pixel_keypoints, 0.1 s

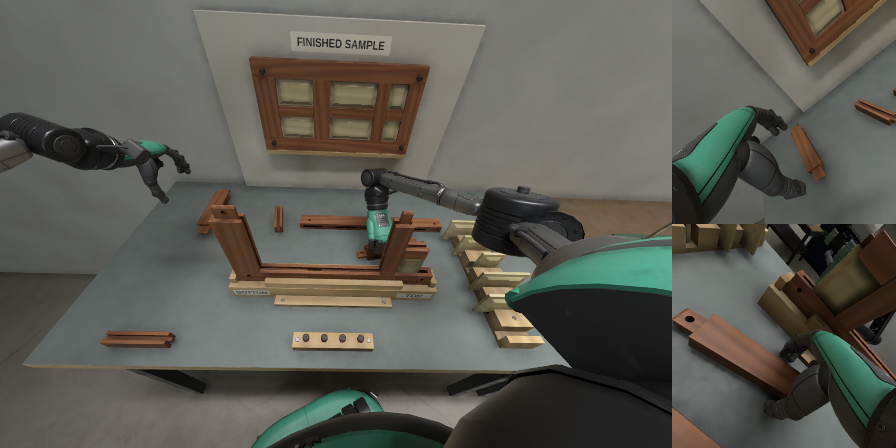R 137 79 688, -4 69 72, 22 71 -67, 66, tips 15 6 125, 23 87 125, 6 87 125, -10 40 66, -22 39 60. L -385 -98 531, -2 55 84, -9 83 -55, 79, tips 15 0 125, 24 -93 125, 6 -93 125, -10 -40 66, -21 -39 60. Base. Head -24 41. Camera 1325, 4 -69 -72

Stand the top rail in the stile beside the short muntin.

R552496500540525488546549512t502522500i499493501m497493502r500500500l500500500 L302372500328459504347417497t500499499m500500500r500500500l500500500 B500500500
